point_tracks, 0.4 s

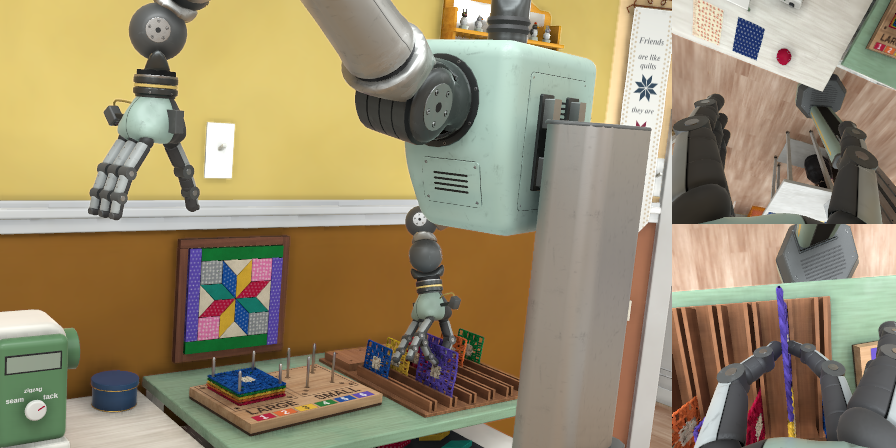R 228 300 1830, 10 98 -16, -82 -1 -58, 1, tips 0 -10 145, 23 100 131, 0 9 147, -23 100 131. L -257 -29 1137, -7 99 14, 63 -6 78, 126, tips 0 76 145, 23 -74 147, 0 -74 147, -23 -74 147. Base. Camera 635, 8 -99 -14
0: (430.5, 303.8, 1.850)
1: (440.5, 356.9, 1.836)
2: (433.4, 357.7, 1.824)
3: (0.000, -0.010, 0.145)
4: (0.023, 0.100, 0.131)
5: (0.000, 0.009, 0.147)
6: (-0.023, 0.100, 0.131)
10: (153.5, 115.3, 1.120)
11: (190.1, 200.0, 1.194)
12: (105.4, 204.6, 1.081)
13: (0.000, 0.076, 0.145)
14: (0.023, -0.074, 0.147)
15: (0.000, -0.074, 0.147)
16: (-0.023, -0.074, 0.147)
base: (0.000, 0.000, 0.000)

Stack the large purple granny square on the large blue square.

0: (433.1, 290.8, 1.845)
1: (441.5, 344.2, 1.831)
2: (434.7, 344.7, 1.820)
3: (0.000, 0.002, 0.139)
4: (0.023, 0.090, 0.138)
5: (0.000, -0.012, 0.137)
6: (-0.023, 0.090, 0.140)
10: (153.5, 115.3, 1.120)
11: (190.1, 199.9, 1.194)
12: (105.4, 204.6, 1.081)
